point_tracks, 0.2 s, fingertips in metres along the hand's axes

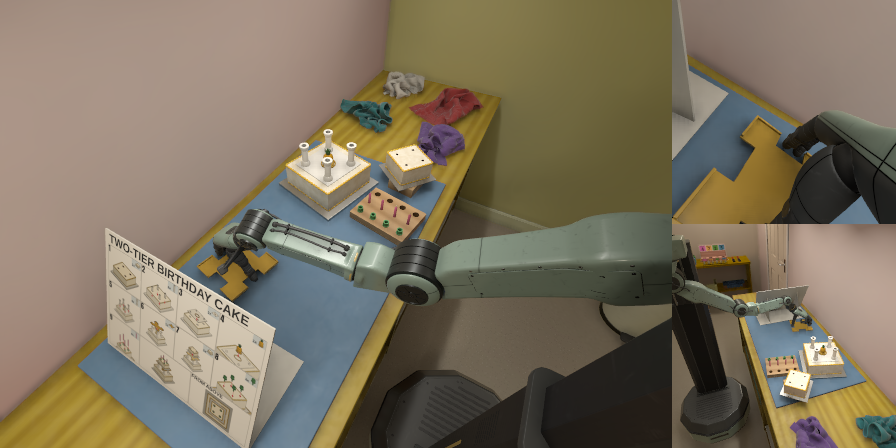R -277 108 903, -1 65 76, -75 -51 42, 115, tips 19 -13 148, 31 125 149, 8 126 150, -13 48 79. Base. Camera 790, -1 -66 -75
0: (225.6, 235.2, 0.812)
1: (251.8, 275.5, 0.875)
2: (221.7, 248.6, 0.932)
3 thumb: (0.019, -0.013, 0.148)
4 index: (0.031, 0.125, 0.149)
5 middle: (0.008, 0.126, 0.150)
6 ring: (-0.013, 0.048, 0.079)
base: (0.000, 0.000, 0.000)

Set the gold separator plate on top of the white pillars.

0: (226.1, 236.5, 0.816)
1: (252.1, 276.5, 0.879)
2: (222.1, 249.6, 0.935)
